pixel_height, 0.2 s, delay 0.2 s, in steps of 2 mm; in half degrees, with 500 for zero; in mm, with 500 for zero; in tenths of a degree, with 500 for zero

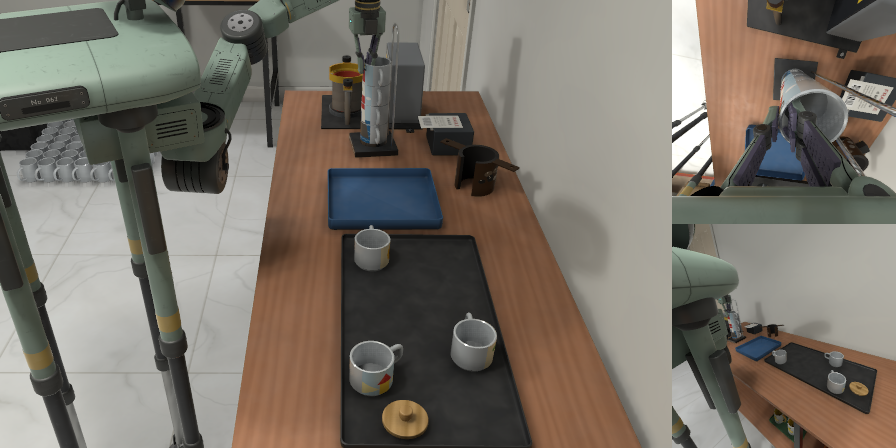R 82 634 1673, 0 100 0, 98 0 20, 11. Base. Camera 1674, 0 56 83, 100 -1 0

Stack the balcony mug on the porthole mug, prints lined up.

R365065519500500500519
